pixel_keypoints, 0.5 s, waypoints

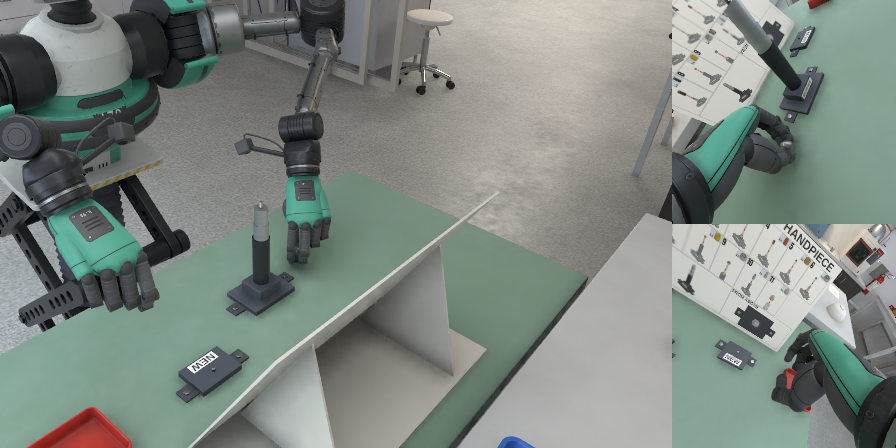R -253 96 743, 0 82 57, 77 37 -53, 11, tips 17 28 106, 17 66 107, 7 44 74, -10 40 66, -21 40 59. L -72 51 1083, -7 84 54, -17 -54 82, 12, tips 15 -33 125, 24 -59 125, 6 -60 125, -10 -40 62, -21 -40 56. Base. Camera 656, 6 -83 -55

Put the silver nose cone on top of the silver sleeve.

R274495500288607498301622501t500500499i500500500m500500499r500500500l499500500 L457394438453485438456494446t501485495i499507497m500507497r500500496l500499496 B500500500
